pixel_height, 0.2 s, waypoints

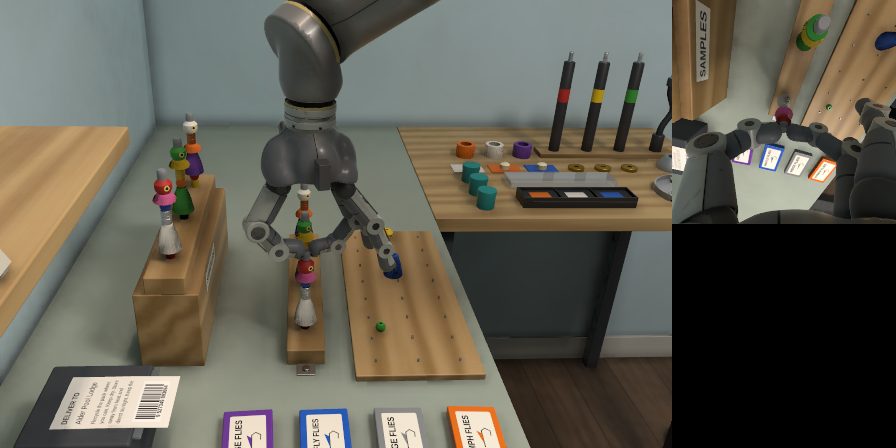R -28 414 717, -2 100 0, 95 2 31, 4, tips 0 -15 153, 30 99 174, 0 13 155, -30 99 174. Camera 538, 1 45 89, 100 -2 0

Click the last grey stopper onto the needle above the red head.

R307261116500500498496t500503503i500509496m500493502r500508496
